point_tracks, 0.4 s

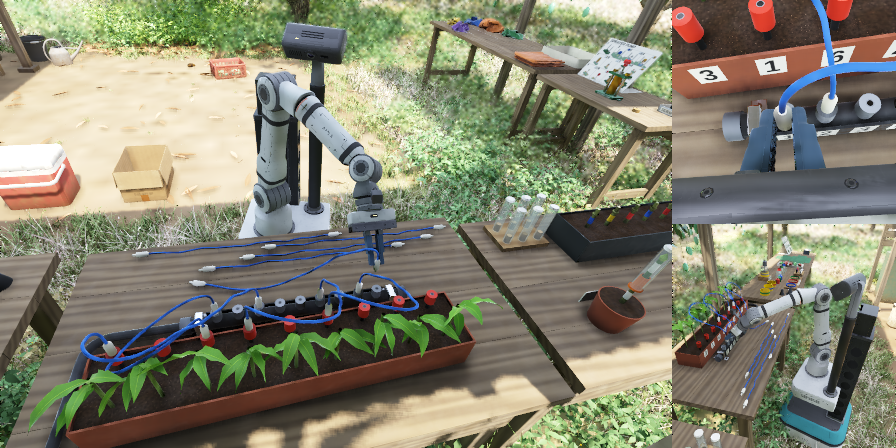R 98 88 842, 11 99 -6, -98 9 -19, 12. Base. Camera 726, 6 -77 -64
0: (369.5, 210.5, 0.850)
1: (381.4, 258.4, 0.845)
2: (368.7, 259.9, 0.839)
base: (0.000, 0.000, 0.000)

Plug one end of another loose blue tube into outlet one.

0: (371.4, 222.6, 0.845)
1: (381.0, 271.1, 0.838)
2: (373.2, 272.1, 0.833)
